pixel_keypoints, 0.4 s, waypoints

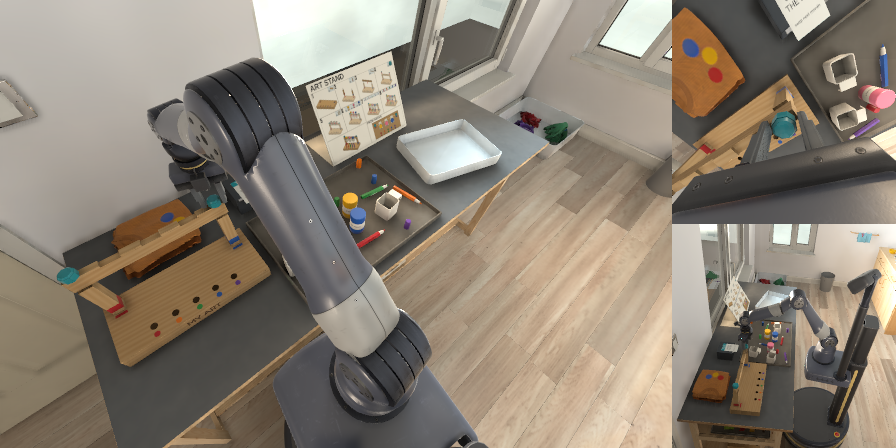R -310 -61 734, 0 60 80, 94 -28 21, 40. Base. Camera 784, 0 -60 -80

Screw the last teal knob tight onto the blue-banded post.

R359409499371475484383450513 B500500500
